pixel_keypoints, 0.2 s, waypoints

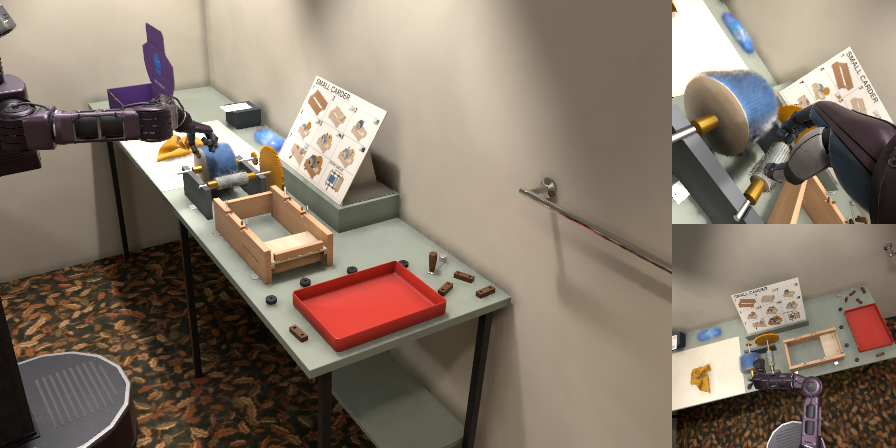R -399 -221 2077, 19 87 45, 70 -44 56, 34, tips 13 16 105, 20 62 105, 5 63 105, -9 34 55, -18 33 50. Base. Camera 963, 1 -88 -47

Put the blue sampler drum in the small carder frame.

R357335500359398497379383503t499483500i500521498m500513500r500500507l500499503 B500500500
